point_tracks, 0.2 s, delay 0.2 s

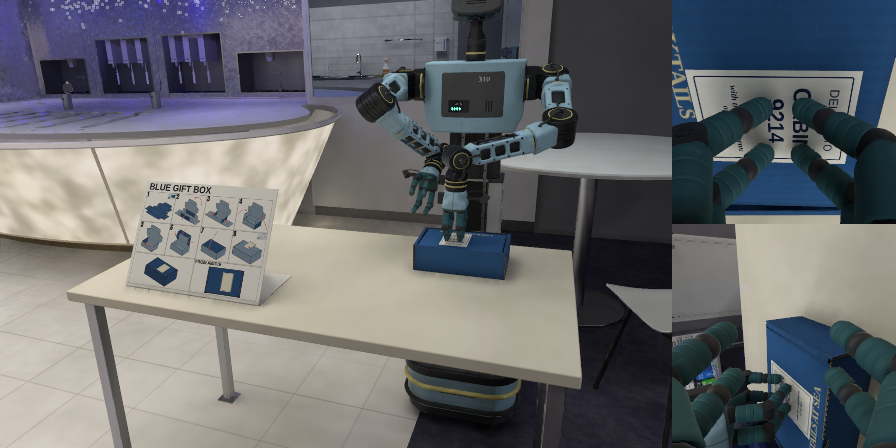R 255 -68 1637, -39 73 -56, 20 66 72, 60, tips 19 -38 131, 19 38 131, -19 38 131, -19 -37 131. L 335 32 1508, 4 95 32, -37 31 -87, 12, tips 19 13 130, 19 -15 131, -19 -15 131, -19 13 130. Base. Camera 612, -4 -95 -32
0: (429.3, 174.3, 1.705)
1: (416.9, 191.6, 1.609)
2: (419.1, 209.6, 1.666)
3: (0.019, -0.038, 0.131)
4: (0.019, 0.038, 0.131)
5: (-0.019, 0.038, 0.131)
6: (-0.019, -0.037, 0.131)
10: (454.8, 193.3, 1.469)
11: (452.3, 236.1, 1.494)
12: (454.3, 232.4, 1.522)
13: (0.019, 0.013, 0.130)
14: (0.019, -0.015, 0.131)
15: (-0.019, -0.015, 0.131)
16: (-0.019, 0.013, 0.130)
base: (0.000, 0.000, 0.000)

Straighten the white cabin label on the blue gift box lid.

0: (429.2, 174.5, 1.704)
1: (416.8, 191.8, 1.608)
2: (419.0, 209.9, 1.665)
6: (-0.019, -0.038, 0.131)
10: (453.5, 198.0, 1.446)
11: (450.6, 242.0, 1.466)
12: (453.4, 236.9, 1.503)
13: (0.019, 0.023, 0.133)
16: (-0.019, 0.023, 0.133)
